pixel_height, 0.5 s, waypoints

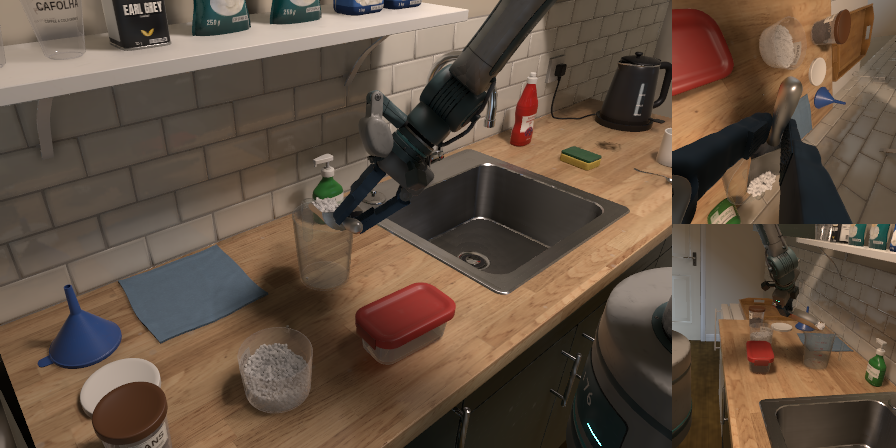R 12 427 736, -65 75 -12, -76 -65 4, 16. Camera 643, 0 51 86, 100 0 0

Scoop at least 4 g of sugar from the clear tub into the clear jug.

R337199235465516516484
